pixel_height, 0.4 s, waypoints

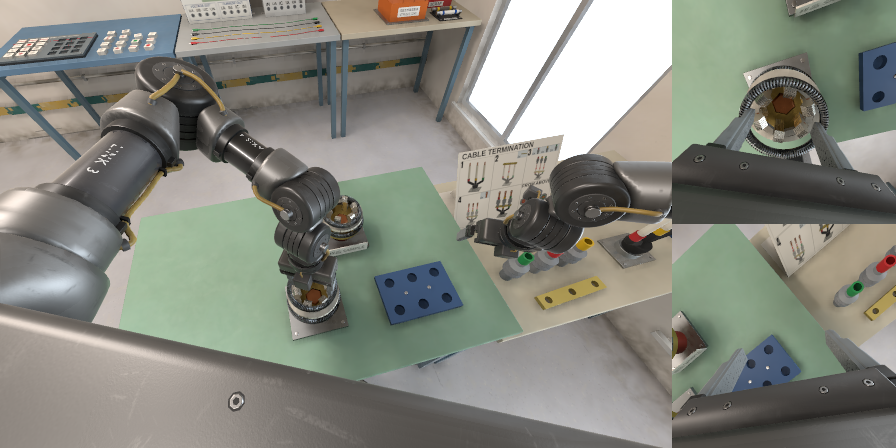R 358 549 336, 9 91 41, 97 0 -22, 110. L -56 595 246, 0 100 0, 96 0 -27, 79. Base. Camera 753, 0 82 57, 100 0 0

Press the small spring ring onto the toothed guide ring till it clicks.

R486240204 L311284152500499500505 B500500500
